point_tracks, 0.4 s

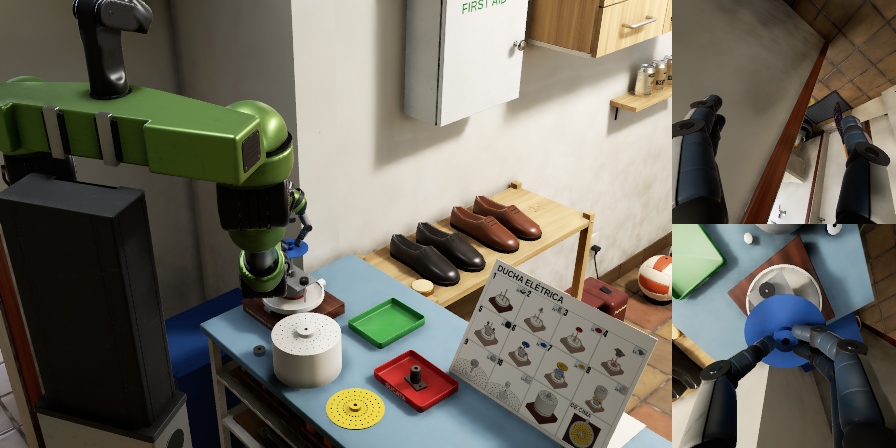R -118 48 2050, 1 87 49, -97 13 -21, 17, tips 0 -17 144, 12 17 146, -12 17 146. L -836 -43 2183, -20 56 81, -37 72 -59, 126, tips 0 75 145, 12 -74 147, -12 -74 147. Base. Camera 2129, -2 -87 -49
0: (287.8, 200.8, 1.992)
1: (296.6, 240.6, 2.054)
2: (282.7, 242.5, 2.047)
3: (0.000, -0.017, 0.144)
4: (0.012, 0.017, 0.146)
5: (-0.012, 0.017, 0.146)
10: (29.4, 181.5, 2.087)
11: (18.6, 226.4, 2.141)
12: (49.8, 189.1, 2.226)
13: (0.000, 0.075, 0.145)
14: (0.012, -0.074, 0.147)
15: (-0.012, -0.074, 0.147)
base: (0.000, 0.000, 0.000)

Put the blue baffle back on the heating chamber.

0: (287.9, 204.5, 1.997)
1: (294.0, 244.4, 2.058)
2: (285.6, 245.5, 2.053)
3: (0.000, -0.006, 0.140)
4: (0.012, 0.008, 0.142)
5: (-0.012, 0.007, 0.143)
